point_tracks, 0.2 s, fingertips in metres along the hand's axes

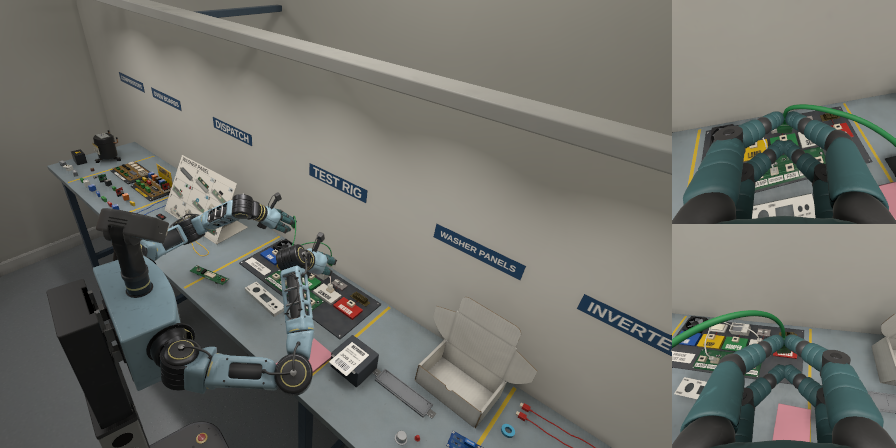R -29 127 1362, 42 14 90, 82 36 -44, 0, tips 19 -8 131, 19 8 132, -19 5 131, -19 -4 131. L -171 0 1559, 63 26 73, 57 48 -67, 1, tips 19 9 131, 19 -8 130, -19 -5 132, -19 5 132. Base. Camera 1219, 5 -82 -57
0: (308.3, 259.9, 1.254)
1: (323.5, 261.1, 1.366)
2: (328.6, 263.5, 1.357)
3 thumb: (0.019, -0.008, 0.131)
4 index: (0.019, 0.008, 0.132)
5 middle: (-0.019, 0.005, 0.131)
6 ring: (-0.019, -0.004, 0.131)
10: (264.2, 214.1, 1.472)
11: (290.0, 224.4, 1.552)
12: (287.2, 221.7, 1.566)
13 thumb: (0.019, 0.009, 0.131)
14 index: (0.019, -0.008, 0.130)
15 middle: (-0.019, -0.005, 0.132)
16 ring: (-0.019, 0.005, 0.132)
base: (0.000, 0.000, 0.000)

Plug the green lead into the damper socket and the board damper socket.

0: (305.0, 268.4, 1.314)
1: (320.4, 270.0, 1.424)
2: (325.1, 272.5, 1.415)
3 thumb: (0.019, 0.019, 0.115)
4 index: (0.019, -0.031, 0.103)
5 middle: (-0.019, -0.029, 0.105)
6 ring: (-0.019, 0.031, 0.104)
10: (273.3, 228.9, 1.522)
11: (296.8, 237.8, 1.608)
12: (293.9, 235.3, 1.621)
13 thumb: (0.019, -0.016, 0.116)
14 index: (0.019, 0.028, 0.105)
15 middle: (-0.019, 0.032, 0.102)
16 ring: (-0.019, -0.031, 0.102)
